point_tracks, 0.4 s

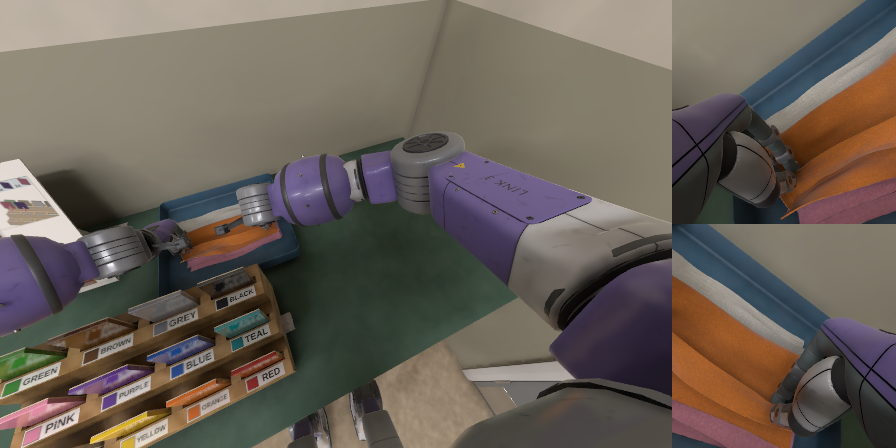R -201 -2 623, -1 55 84, -42 -76 50, 0, tips 13 36 124, 18 48 125, 4 47 125, -13 47 122. L -386 65 575, -2 54 84, 42 77 -49, 0, tips 16 -44 122, 23 -55 125, 4 -53 124, -12 -50 122. Base. Head -15 55. Camera 541, 0 -57 -82
0: (249.5, 193.8, 0.523)
1: (263.7, 225.0, 0.618)
2: (261.8, 219.5, 0.628)
3: (0.013, 0.036, 0.124)
4: (0.018, 0.048, 0.125)
5: (0.004, 0.047, 0.125)
6: (-0.013, 0.047, 0.122)
10: (153.6, 222.9, 0.474)
11: (184.9, 251.5, 0.570)
12: (184.2, 245.1, 0.579)
13: (0.016, -0.044, 0.122)
14: (0.023, -0.055, 0.125)
15: (0.004, -0.053, 0.124)
16: (-0.012, -0.050, 0.122)
base: (0.000, 0.000, 0.000)
head: (-0.262, 0.958)

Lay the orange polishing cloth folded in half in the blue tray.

0: (249.3, 193.2, 0.525)
1: (263.5, 224.3, 0.620)
2: (261.6, 218.9, 0.630)
3: (0.017, 0.055, 0.117)
4: (0.020, 0.037, 0.120)
5: (0.005, 0.042, 0.123)
10: (154.2, 220.7, 0.478)
11: (185.0, 249.8, 0.574)
12: (184.2, 243.5, 0.583)
13: (0.017, -0.059, 0.115)
14: (0.020, -0.042, 0.120)
15: (0.005, -0.050, 0.123)
16: (-0.012, -0.051, 0.122)
head: (-0.260, 0.958)
